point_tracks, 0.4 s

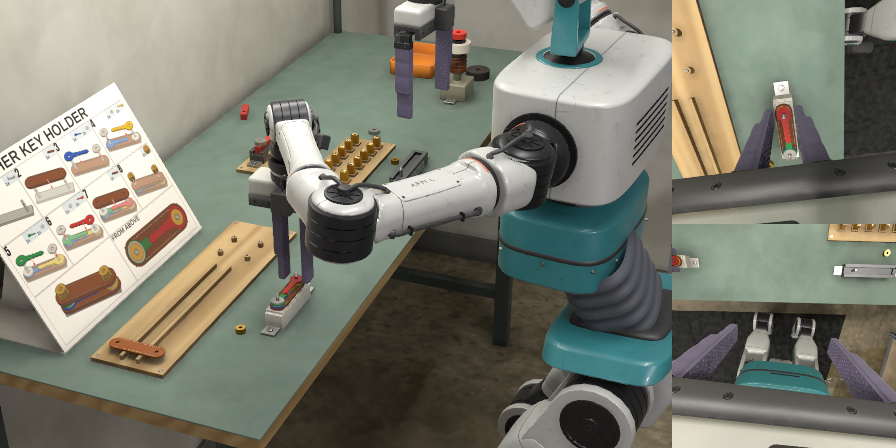R 146 -212 1857, 3 88 47, 50 -42 75, 128. L -64 76 1779, 2 88 47, 92 16 -35, 29. Base. Camera 963, -3 -88 -47
0: (424.0, 25.1, 1.800)
1: (402.7, 110.3, 1.801)
2: (442.4, 80.4, 1.913)
10: (291.9, 203.3, 1.723)
11: (309.1, 273.3, 1.771)
12: (281.0, 267.8, 1.788)
base: (0.000, 0.000, 0.000)

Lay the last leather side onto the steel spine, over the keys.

0: (424.0, 25.1, 1.800)
1: (402.7, 110.2, 1.801)
2: (442.4, 80.4, 1.913)
10: (277.0, 198.8, 1.703)
11: (295.7, 271.4, 1.746)
12: (265.6, 262.5, 1.773)
